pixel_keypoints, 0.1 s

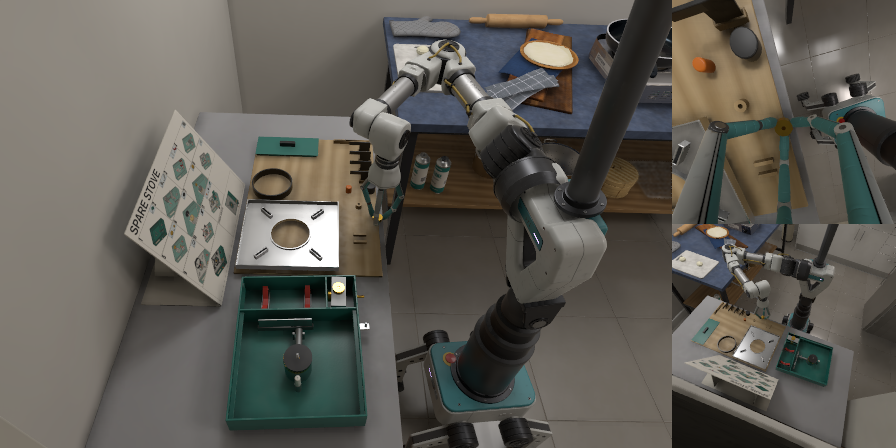R 117 -19 1280, -4 66 75, 71 55 -45, 21, tips 0 -18 199, 15 9 199, -14 8 199. Base. Camera 963, 4 -66 -75

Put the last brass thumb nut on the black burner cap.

R545441497537484495544491500t500510497i487492495m513492495 B500500500
